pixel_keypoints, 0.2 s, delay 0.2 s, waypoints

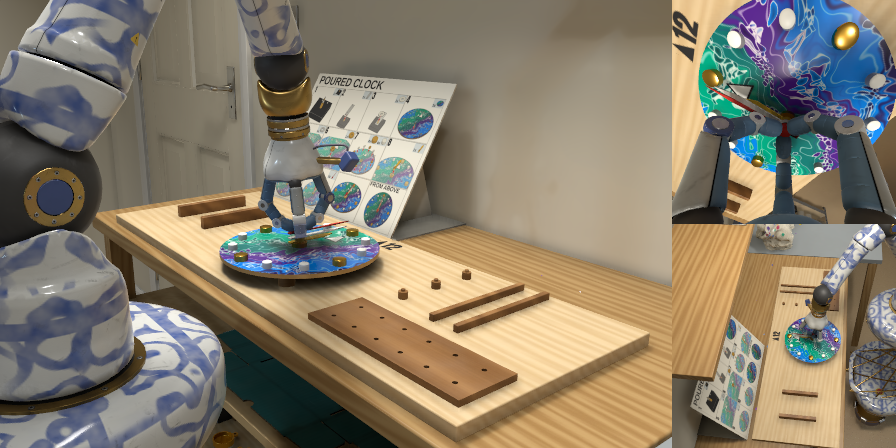R -54 12 1002, 8 93 37, -81 28 -52, 9, tips 0 -11 131, 11 6 132, -11 6 132. Base. Camera 355, -1 -96 -28

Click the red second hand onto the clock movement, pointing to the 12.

R455401503469513499457519504t500506496i486494490m513493490 B500500500
